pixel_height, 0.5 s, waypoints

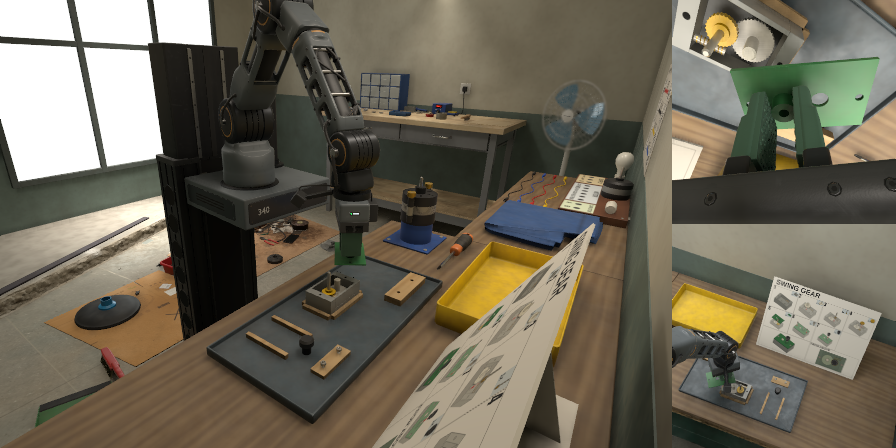R 35 323 690, 1 100 0, -8 0 100, 17. Base. Camera 432, 1 37 93, 100 -2 0

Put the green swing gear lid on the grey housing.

R329257108500570500493 B500500500
